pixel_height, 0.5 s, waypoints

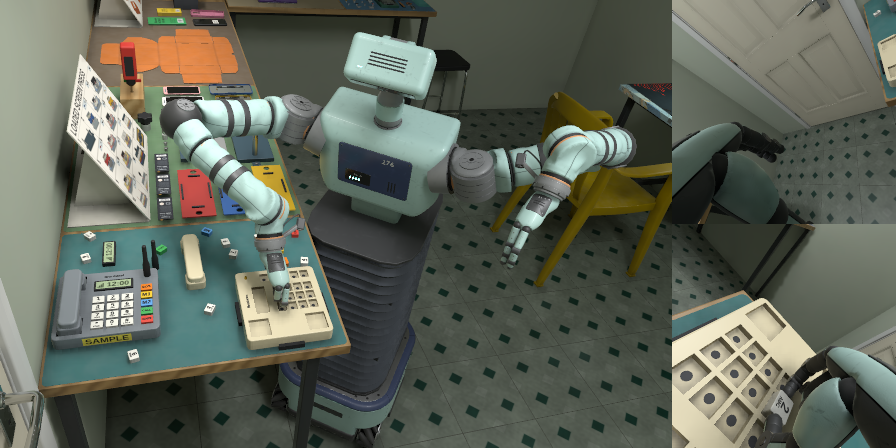R -23 901 881, 0 100 6, 28 6 -96, 10, tips 15 23 91, 15 54 92, 5 37 53. L 417 659 825, 0 100 -1, 55 1 83, 81, tips 13 10 103, 18 -89 104, 3 -90 105. Base. Camera 933, 7 61 79, 99 -11 0

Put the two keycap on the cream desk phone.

R277297031500500500506t500495500i500503500m500500500 L514247273i500500500 B500500500
